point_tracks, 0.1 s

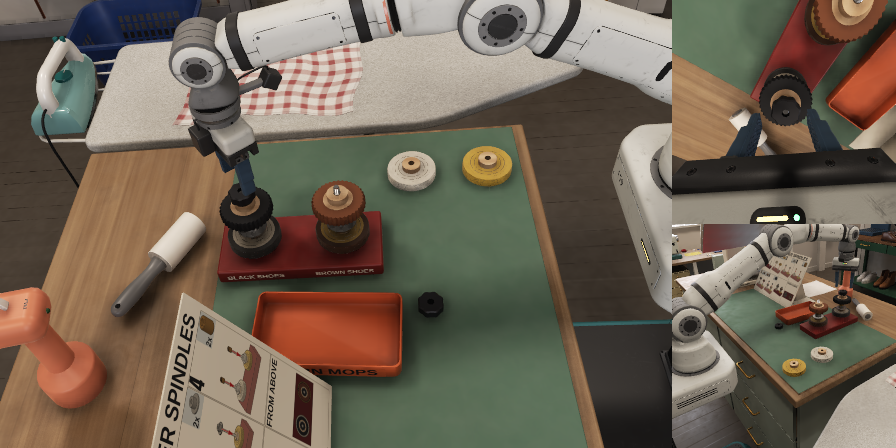R -151 -75 1004, 10 64 76, 58 59 -57, 54. Base. Camera 903, -10 -64 -76
0: (217.9, 114.3, 0.912)
1: (225.0, 161.1, 1.025)
2: (248.5, 187.4, 0.983)
base: (0.000, 0.000, 0.000)

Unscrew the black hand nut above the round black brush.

0: (217.4, 115.5, 0.913)
1: (224.7, 162.0, 1.025)
2: (247.9, 188.5, 0.983)
